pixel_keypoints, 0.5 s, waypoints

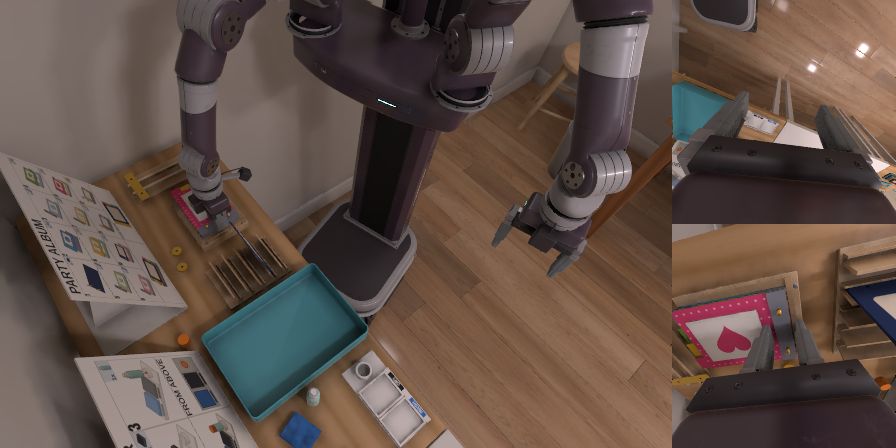R -292 -11 1074, -6 54 84, 62 68 -39, 32. L 337 51 774, -6 55 84, 82 50 -27, 94. Base. Camera 1765, 6 -55 -83

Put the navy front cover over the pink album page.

R371389487357450453377465456 L720485500718567500658517500 B500500500
